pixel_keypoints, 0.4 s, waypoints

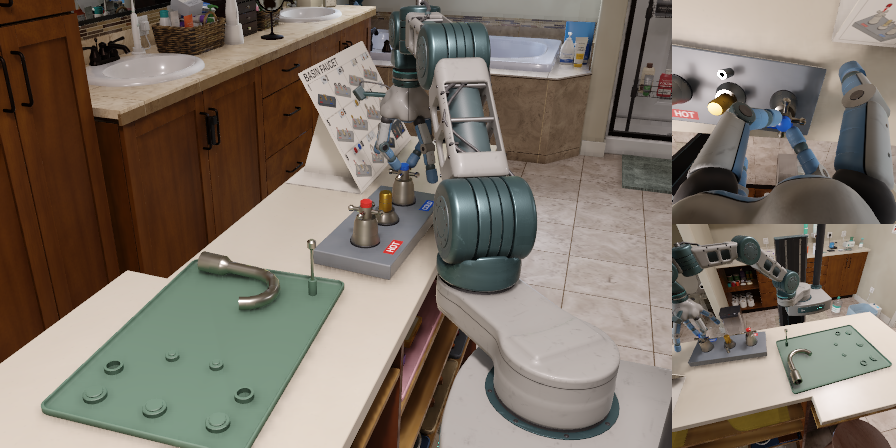R 139 -128 1358, 0 90 43, 88 -21 43, 15, tips 0 -17 156, 98 0 156, 0 17 157, -98 0 156. Base. Camera 589, -1 -90 -43

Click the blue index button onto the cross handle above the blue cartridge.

R569320500557407498576402501t500496500i500500500m500505500r499500500 B500500500
